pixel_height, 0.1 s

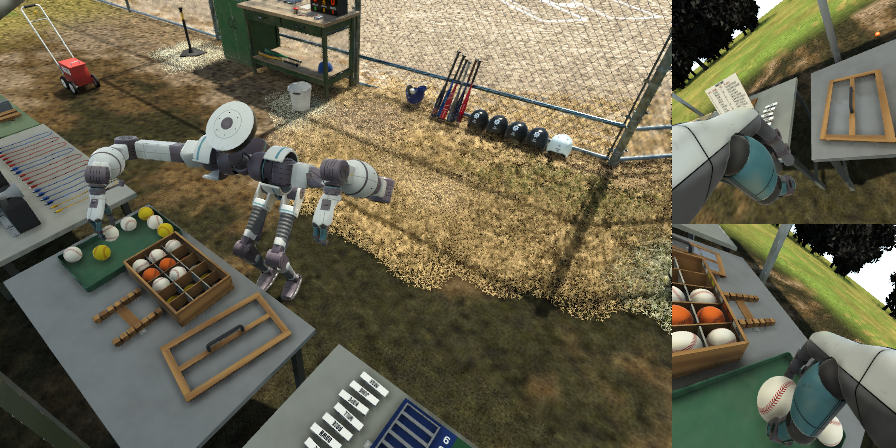R -1048 1196 1304, -1 100 -1, -10 -1 -99, 43, tips 21 15 153, 22 100 155, 9 55 79. L -61 1015 1059, 1 100 0, 23 0 97, 15, tips 21 -40 154, 34 -75 155, 9 -75 155. Base. Camera 1355, -1 67 74, 100 1 0

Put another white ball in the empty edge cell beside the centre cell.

R117232159501492499485t501513499i501488499m500500500 L323236340 B500500500
